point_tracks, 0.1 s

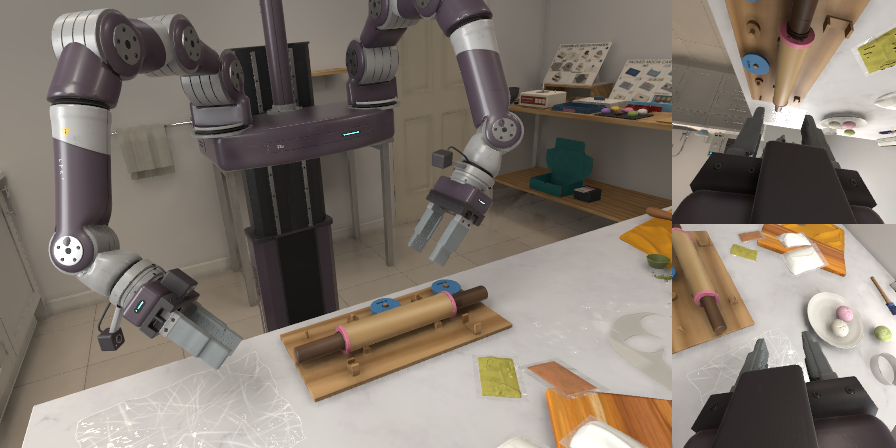R -146 161 584, 81 58 -2, -2 0 -100, 50. L 154 43 755, -51 86 6, 40 30 -87, 54. Base. Camera 1387, -9 -92 -37
0: (148.1, 293.2, 0.586)
1: (229.6, 340.2, 0.619)
2: (214.8, 354.9, 0.549)
10: (464.9, 187.1, 0.748)
11: (440.4, 256.8, 0.723)
12: (414.9, 241.4, 0.787)
base: (0.000, 0.000, 0.000)

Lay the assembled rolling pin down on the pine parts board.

0: (147.9, 293.4, 0.586)
1: (229.5, 340.5, 0.618)
2: (214.6, 355.2, 0.549)
10: (467.0, 183.9, 0.745)
11: (442.1, 253.8, 0.721)
12: (416.6, 238.3, 0.786)
